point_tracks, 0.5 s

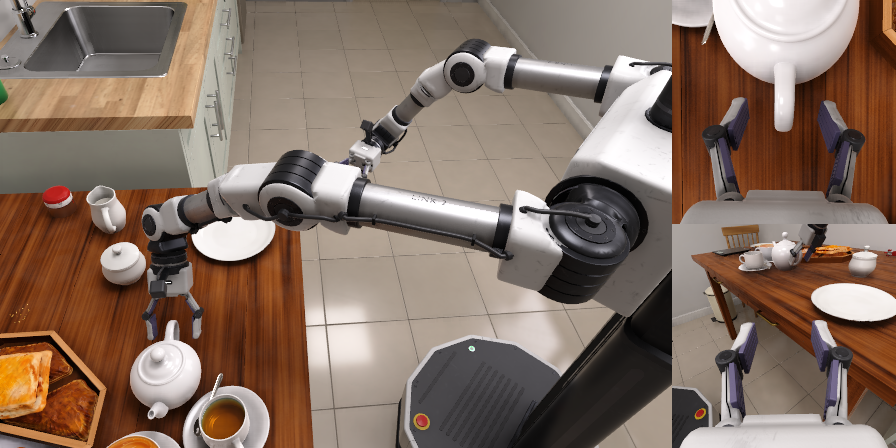R 17 -106 1167, -53 65 -55, -85 -41 34, 55. L -311 209 906, 0 98 20, -100 2 -8, 70. Camera 1610, 4 -69 -72
0: (365.7, 153.0, 1.232)
1: (354.8, 186.1, 1.154)
2: (328.9, 174.7, 1.180)
10: (169.4, 271.8, 0.883)
11: (149.8, 332.2, 0.903)
12: (197.6, 330.6, 0.910)

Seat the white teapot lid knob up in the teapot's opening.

0: (365.7, 153.0, 1.232)
1: (354.8, 186.1, 1.154)
2: (329.0, 174.6, 1.180)
10: (164.0, 244.8, 0.840)
11: (143.5, 308.9, 0.860)
12: (193.7, 307.4, 0.867)
